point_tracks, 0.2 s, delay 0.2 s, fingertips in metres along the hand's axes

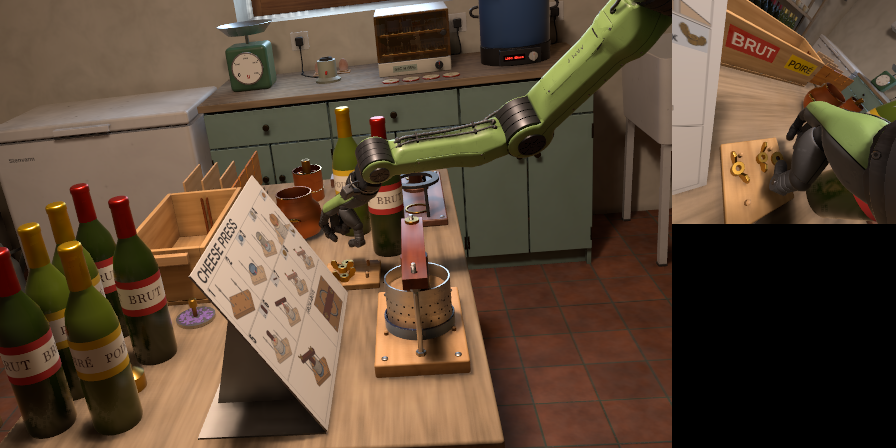R 17 44 1457, 13 91 38, -69 -19 70, 22, tips 17 21 107, 17 72 108, 6 43 74, -10 40 66. Base. Camera 1408, -12 -92 -37
0: (335.5, 190.3, 1.411)
1: (350.5, 246.5, 1.443)
2: (336.3, 242.2, 1.472)
3 thumb: (0.017, 0.021, 0.107)
4 index: (0.017, 0.072, 0.108)
5 middle: (0.006, 0.043, 0.074)
6 ring: (-0.010, 0.040, 0.066)
base: (0.000, 0.000, 0.000)

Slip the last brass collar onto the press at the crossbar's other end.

0: (338.3, 198.9, 1.442)
1: (351.8, 254.4, 1.471)
2: (338.5, 249.7, 1.502)
5 middle: (0.006, 0.043, 0.075)
